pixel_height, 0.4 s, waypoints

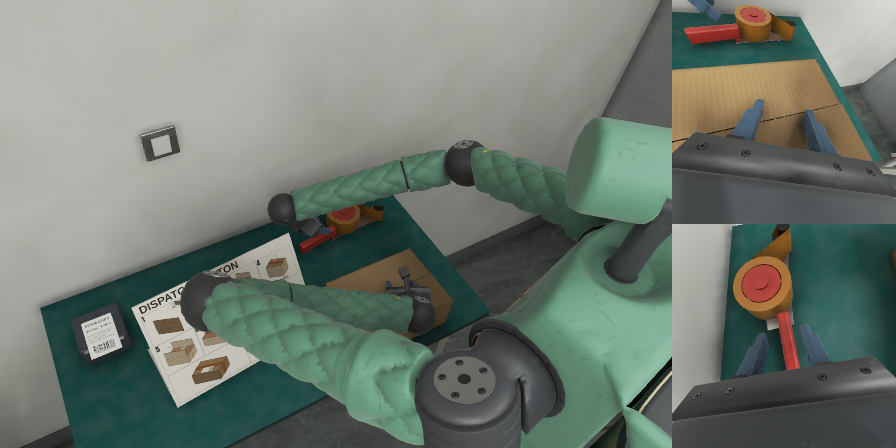R 18 1286 1108, 50 77 40, 62 0 -78, 46. L 238 1246 868, -5 58 81, 100 0 6, 55. Base. Camera 1375, 4 75 65, 100 -5 0

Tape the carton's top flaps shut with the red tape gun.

R322233041 L399285125499500500500 B500500500
